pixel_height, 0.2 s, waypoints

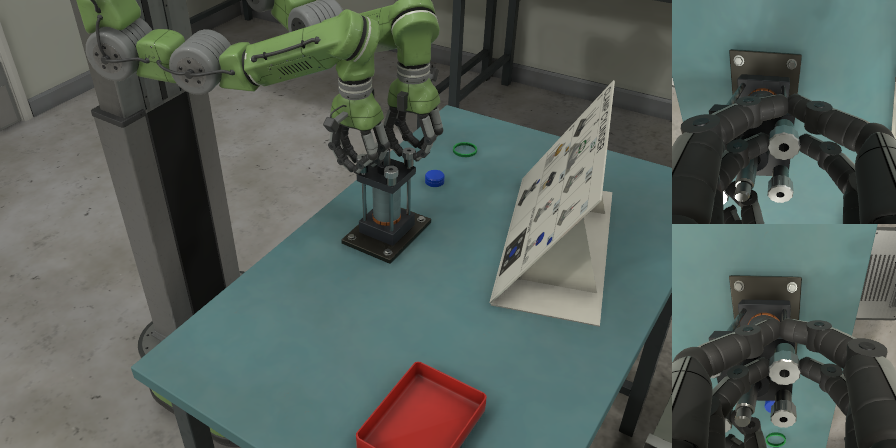R 4 745 1160, 0 100 1, -83 0 55, 0, tips 18 -8 143, 18 4 141, -18 18 146, -18 -18 146. L 111 743 1204, 1 100 -1, 83 -1 -56, 0, tips 19 8 143, 18 -4 141, -18 -18 146, -18 19 146. Base. Camera 935, -3 61 79, 100 5 0

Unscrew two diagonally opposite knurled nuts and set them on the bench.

R357162190500512500530t500484504i500520505m500507500r500493501 L413147191501511500530t500517504i500480505m500493500r500506501 B500500500
